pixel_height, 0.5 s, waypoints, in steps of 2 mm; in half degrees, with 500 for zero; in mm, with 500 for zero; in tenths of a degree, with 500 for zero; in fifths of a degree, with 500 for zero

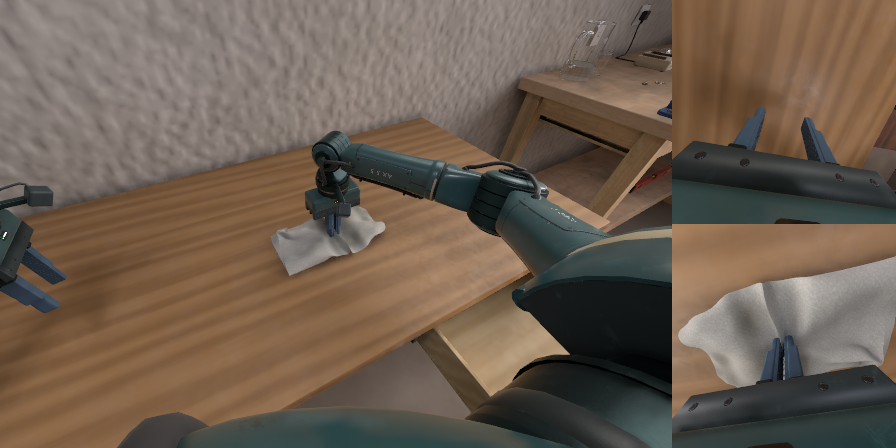R -7 483 499, 0 100 2, -88 1 -47, 4. L -443 384 264, 16 99 2, 48 -6 -88, 51. Base. Head -29 43. Camera 1298, 0 68 73, 100 0 0

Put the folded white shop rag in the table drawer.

R340174487498500500502 L050288457500500500500 E501500
